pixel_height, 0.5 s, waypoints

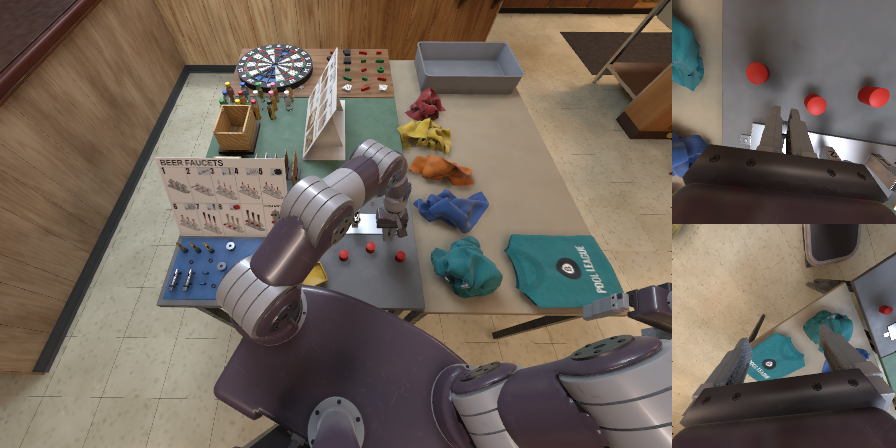R 551 561 97, 0 100 0, -91 0 42, 94. L 179 845 437, 2 99 -16, -100 3 1, 12. Base. Head 25 60. Camera 920, 0 87 50, 100 0 0

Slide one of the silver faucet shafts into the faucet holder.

R619323359 L388234077501500499496 B500500500
